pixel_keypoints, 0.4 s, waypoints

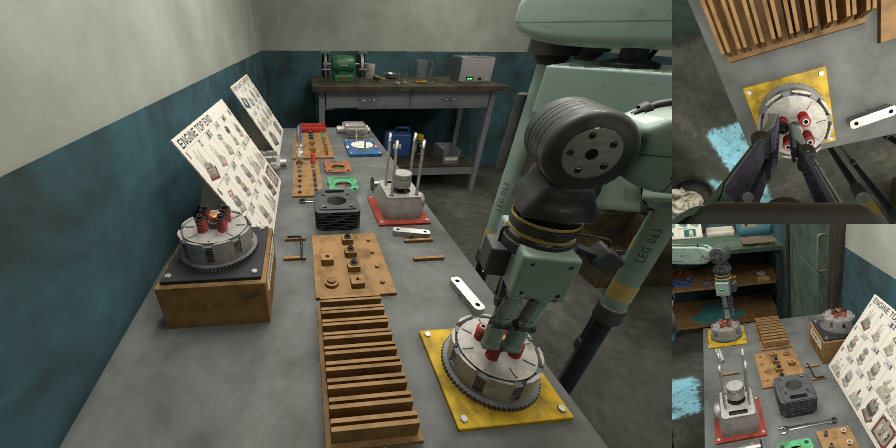R 211 138 411, -1 86 51, 16 -50 85, 12. Base. Camera 431, 1 -86 -51

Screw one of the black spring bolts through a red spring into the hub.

R690546500674670510649649491 B500500500
